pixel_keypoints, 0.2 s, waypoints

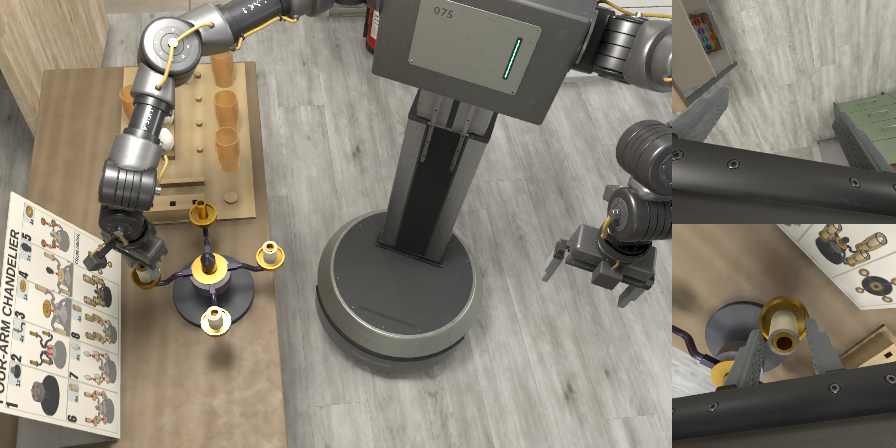R -380 85 1348, -6 52 85, -88 -43 20, 43. L 387 96 1061, -6 53 85, 94 32 -13, 110. Base. Camera 1369, 6 -53 -85

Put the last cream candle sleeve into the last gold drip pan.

R296514495 L778533500788611500706570500 B500500500
